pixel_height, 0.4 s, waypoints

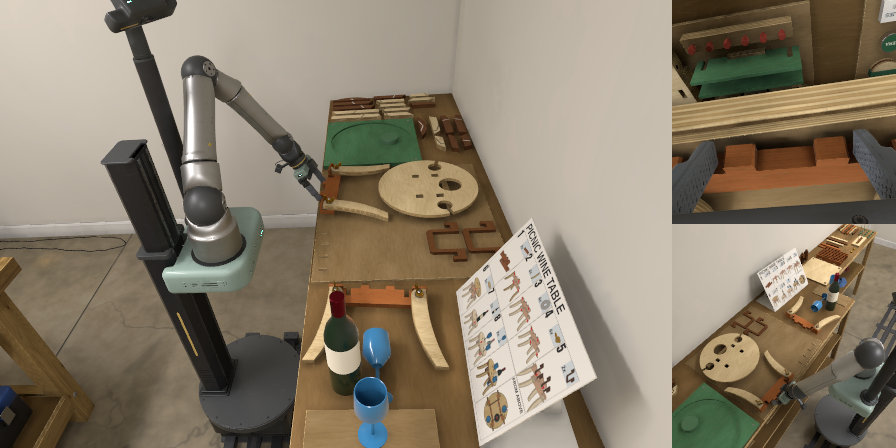R -128 899 1356, 50 86 -5, 11 0 99, 104. Base. Camera 929, -5 62 78, 100 8 0

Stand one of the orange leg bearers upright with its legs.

R319187030500500500492 B500500500
